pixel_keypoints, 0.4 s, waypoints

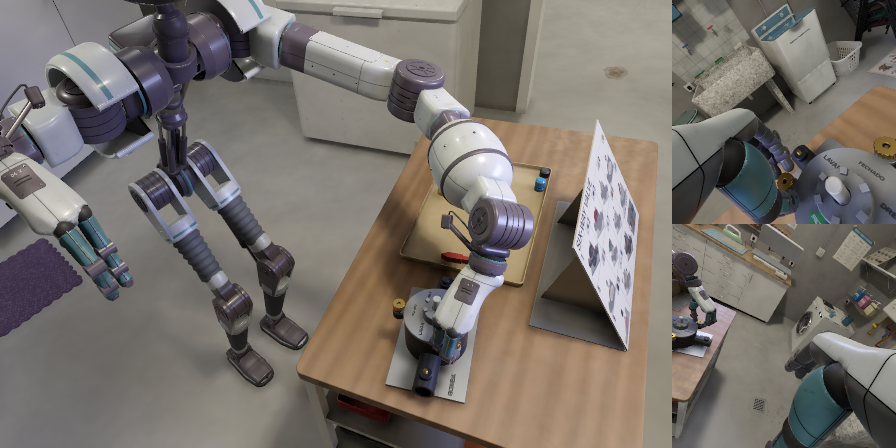R -345 49 733, 12 71 69, 76 38 -52, 119, tips 21 -14 152, 30 130 154, 6 130 155. L 225 222 994, 12 70 70, 56 -63 53, 25, tips 22 -33 153, 34 -78 154, 9 -79 154. Base. Camera 1795, -12 -71 -69

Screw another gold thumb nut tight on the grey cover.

R213454500231520500282581500 L619615500614654505617688493t499501500i500496500m500497500 B499500500
